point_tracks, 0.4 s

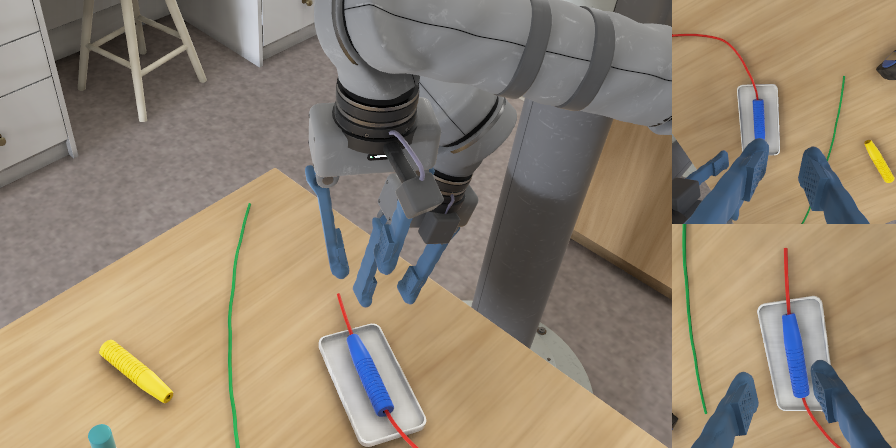R 62 78 927, -28 74 61, 90 -1 44, 45. L 24 29 715, -4 71 70, -99 8 -14, 26. Camera 853, 4 -71 -70
0: (420.8, 213.0, 0.855)
1: (362.2, 289.1, 0.913)
2: (409.1, 286.3, 0.942)
10: (370.5, 154.7, 0.631)
11: (336.6, 256.5, 0.712)
12: (385.5, 252.2, 0.718)

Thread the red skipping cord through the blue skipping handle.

done
